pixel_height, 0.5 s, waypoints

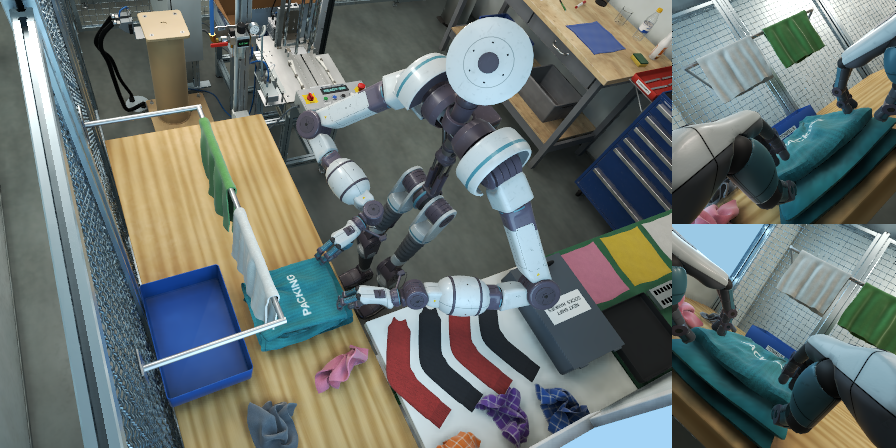R 268 1588 891, -45 82 -35, -65 -57 -50, 36, tips 21 30 153, 30 86 155, 6 86 155. L 345 1585 707, -56 82 -7, 82 57 11, 36, tips 21 -30 153, 30 -86 155, 6 -86 155. Base. Camera 1669, 16 82 55, 98 -19 0

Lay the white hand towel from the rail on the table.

R333255082501500500499t500500500i500500500m500500500 L354301085500500499499t500500500i500500500m500499499 B499500500
